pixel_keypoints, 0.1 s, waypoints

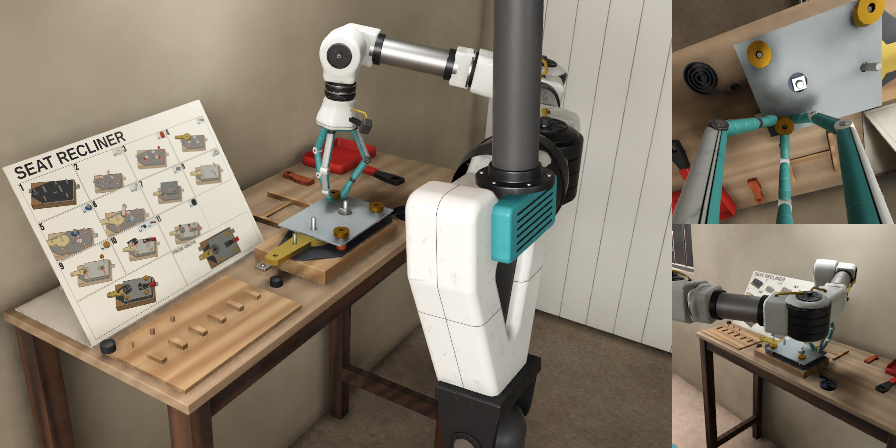R -5 -62 1580, -6 89 46, -99 1 -15, 22, tips 0 -18 198, 17 8 199, -14 9 198. Base. Camera 708, 1 -90 -44

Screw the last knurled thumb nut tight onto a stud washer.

R500370499504453499490453500t500501499i496499499m502498499 B500500500
